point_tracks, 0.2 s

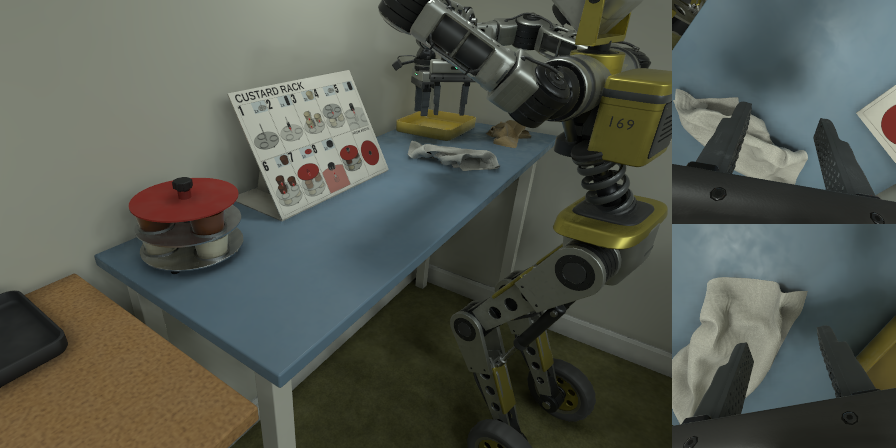R 266 -358 1400, -1 89 46, -13 -45 88, 55. L 290 -292 1146, 1 88 47, -99 -5 10, 53. Base. Camera 463, 0 -89 -46
0: (423.8, 68.5, 1.345)
1: (423.7, 111.4, 1.367)
2: (416.6, 105.9, 1.433)
10: (453.3, 59.7, 1.090)
11: (433.4, 108.8, 1.150)
12: (462.6, 109.3, 1.143)
base: (0.000, 0.000, 0.000)

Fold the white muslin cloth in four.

0: (422.0, 69.9, 1.347)
1: (422.2, 112.7, 1.369)
2: (415.3, 107.2, 1.435)
10: (451.7, 59.0, 1.087)
11: (431.7, 108.2, 1.148)
12: (461.1, 108.9, 1.138)
